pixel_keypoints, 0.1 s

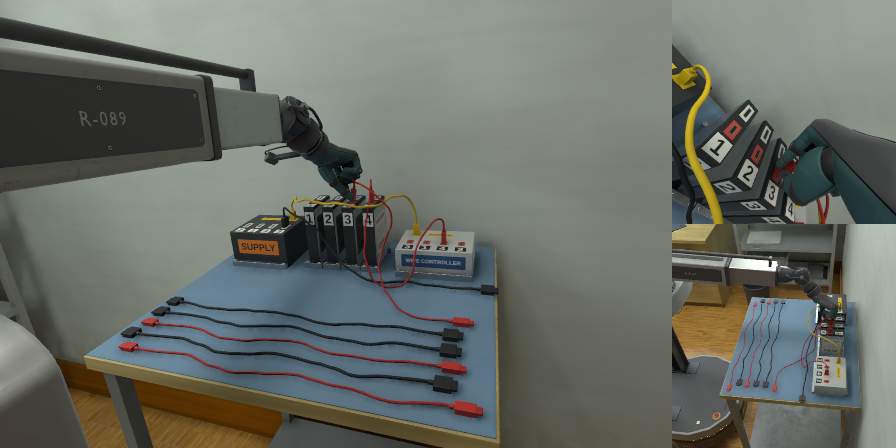R 27 -62 893, 42 88 23, 42 -42 81, 0, tips 8 46 118, 19 59 122, 7 33 71, -8 29 65, -17 31 57. Base. Camera 386, -9 -95 -31

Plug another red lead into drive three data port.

R489390503510466503514461503t512529483i505465482m500500500r499500498l501500501 B500500500
